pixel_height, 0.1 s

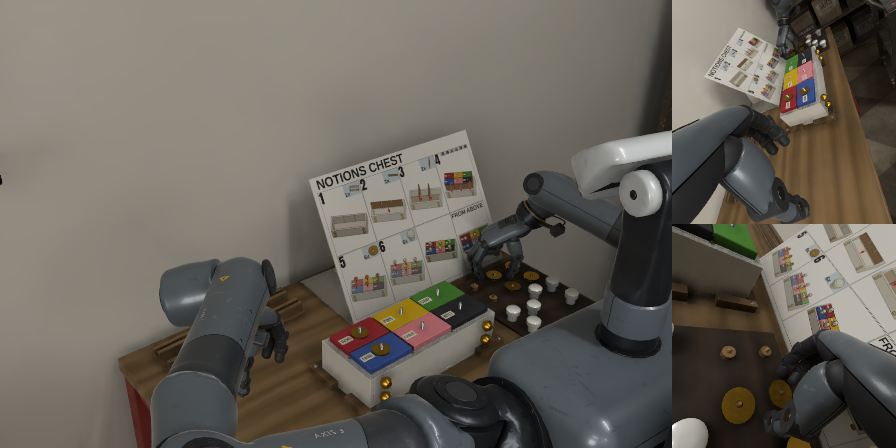R 338 912 1369, 0 100 0, -99 0 10, 43, tips 17 17 123, 26 77 125, 6 76 124, -13 40 67. L -112 727 845, 0 100 1, -43 0 -90, 66, tips 17 -6 124, 27 -88 125, 6 -88 125, -13 -40 67. Base. Camera 936, 0 50 87, 100 0 0

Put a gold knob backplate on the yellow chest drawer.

R494272024500500500494t500505500i500495500m500495500r500500500 L258367209500500500501t500500500i501499500r500500500 B500500500
